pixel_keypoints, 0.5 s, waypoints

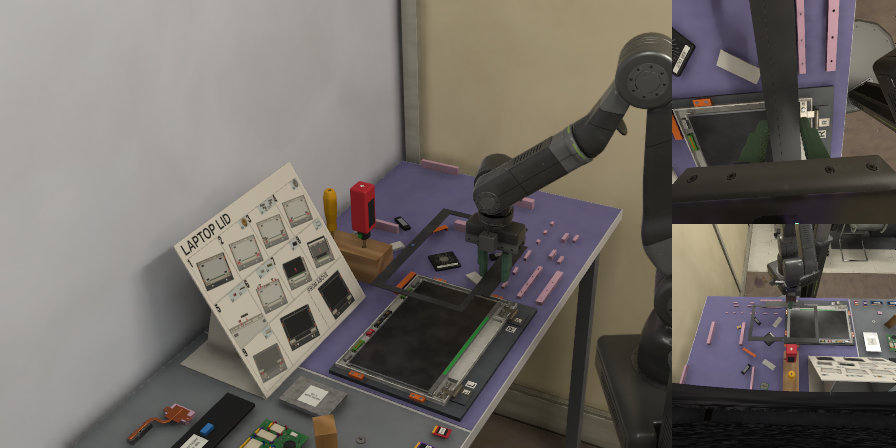R 326 100 1820, 7 85 52, 84 23 -49, 38. Base. Camera 1142, -7 -85 -52

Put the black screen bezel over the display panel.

R637575438624644440648655442 B500500500
